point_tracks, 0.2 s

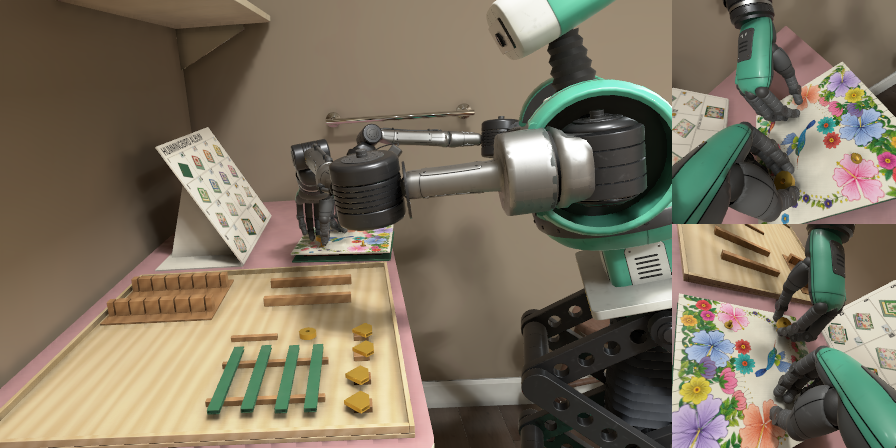R 25 4 1333, 6 96 27, -74 22 -64, 10, tips 15 35 124, 21 59 125, 4 59 125, -13 60 122, -28 62 109. L -25 27 1225, 7 96 27, 4 26 -96, 15, tips 15 -30 124, 20 -58 126, 4 -62 125, -12 -55 122, -27 -57 109. Base. Camera 385, -7 -96 -26
0: (342.5, 174.7, 1.301)
1: (350.1, 223.3, 1.342)
2: (341.0, 226.2, 1.323)
3: (0.015, 0.035, 0.124)
4: (0.021, 0.059, 0.125)
5: (0.004, 0.059, 0.125)
6: (-0.013, 0.060, 0.122)
7: (-0.028, 0.062, 0.109)
10: (319.4, 181.2, 1.193)
11: (323.7, 237.8, 1.208)
12: (323.3, 233.2, 1.242)
13: (0.015, -0.030, 0.124)
14: (0.020, -0.058, 0.126)
15: (0.004, -0.062, 0.125)
16: (-0.012, -0.055, 0.122)
17: (-0.027, -0.057, 0.109)
base: (0.000, 0.000, 0.000)

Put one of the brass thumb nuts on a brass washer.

0: (342.5, 183.4, 1.307)
1: (351.9, 231.0, 1.351)
2: (340.7, 234.9, 1.327)
3: (0.014, 0.031, 0.125)
4: (0.022, 0.067, 0.127)
7: (-0.027, 0.062, 0.109)
10: (317.3, 185.0, 1.198)
11: (321.7, 240.4, 1.219)
12: (321.5, 237.7, 1.239)
13: (0.016, -0.050, 0.118)
14: (0.020, -0.047, 0.122)
15: (0.005, -0.056, 0.122)
16: (-0.012, -0.056, 0.122)
17: (-0.027, -0.056, 0.109)
